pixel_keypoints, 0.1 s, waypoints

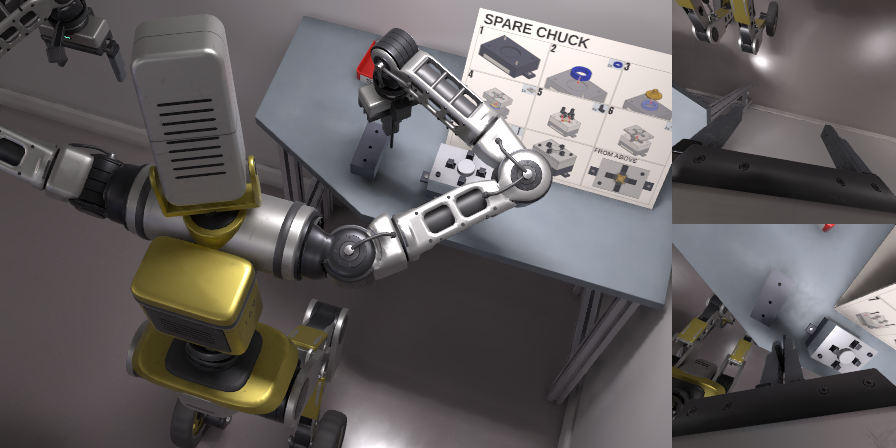R 101 -180 1510, 3 47 88, 91 -37 17, 4. L -449 -289 1497, 2 47 88, -95 -26 17, 110. Base. Camera 1408, -2 -47 -88

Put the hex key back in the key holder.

R538294505534358504540348506 L236197500 B500500500
